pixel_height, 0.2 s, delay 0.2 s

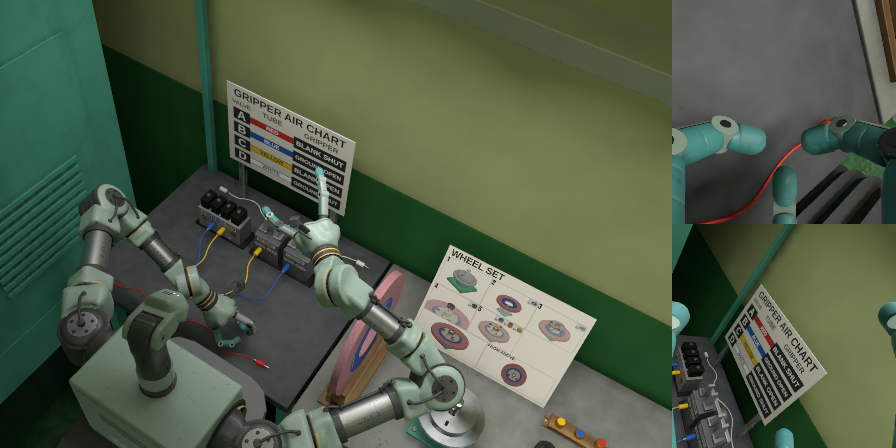R 30 1047 924, -30 7 95, 94 -13 31, 142, tips 0 -82 147, 71 41 147, -71 41 147. L -102 1587 902, 62 77 -17, 73 -64 -24, 29, tips 0 22 133, 20 -11 133, -19 -11 133. Base. Camera 1637, 7 77 64, 100 -9 0

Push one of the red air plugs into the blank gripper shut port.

R303202590 L249350044499522504499t500500501i500500500m500499499 B500500500
